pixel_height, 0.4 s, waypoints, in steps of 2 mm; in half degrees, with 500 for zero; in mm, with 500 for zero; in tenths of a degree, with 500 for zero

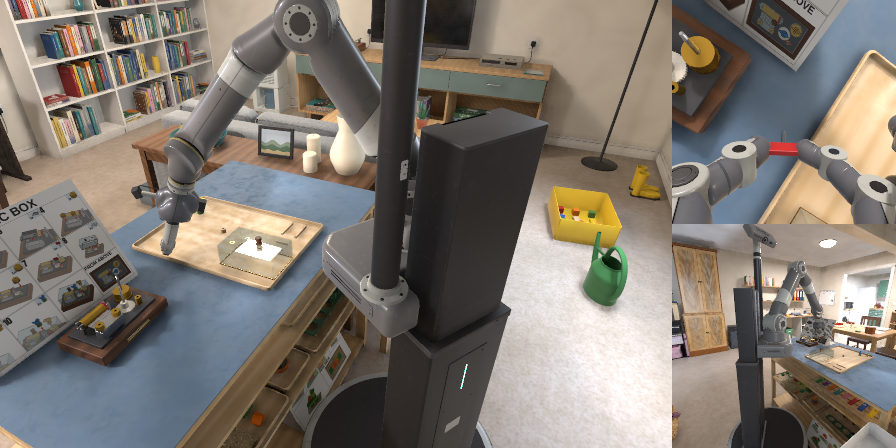R -429 639 919, -37 93 7, -13 -13 98, 21, tips 0 -24 176, 30 100 175, 0 20 178, -30 107 171. Base. Camera 1566, 0 54 84, 100 0 0

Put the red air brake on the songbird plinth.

R144260465483540473485t500507498i500500500m500488496r500500500 B500500500
